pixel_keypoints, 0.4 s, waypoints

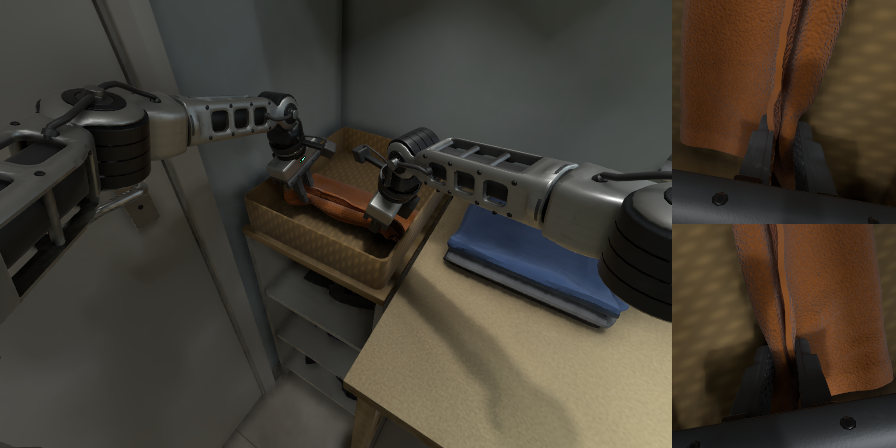R 85 -5 625, -13 46 88, 53 -72 46, 20. L -67 -70 701, 18 62 76, -53 72 -45, 18. Base. Head 18 42. Camera 471, 0 -74 -67

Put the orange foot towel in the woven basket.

R553456477526527463543490490 L449397481453478466473448492 B500500500 E501500
